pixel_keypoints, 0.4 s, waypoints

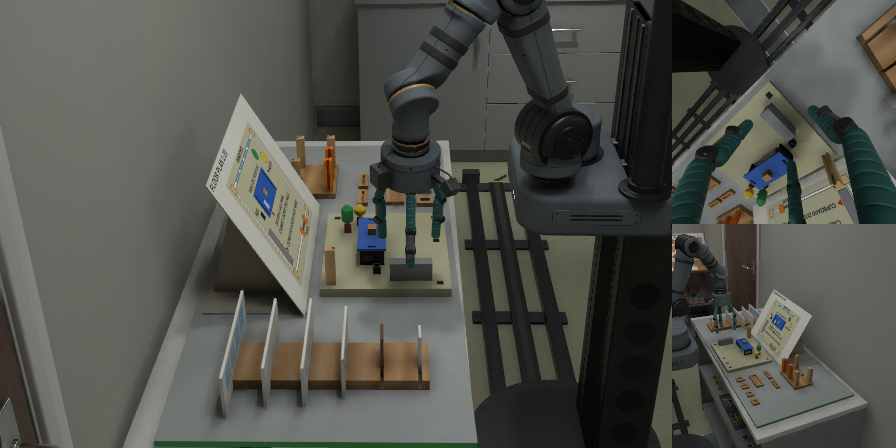R 131 33 1669, 4 80 60, -4 60 -80, 95. Base. Camera 958, -4 -87 -48

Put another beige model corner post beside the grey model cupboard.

R555395526555465511555492538 B500500500
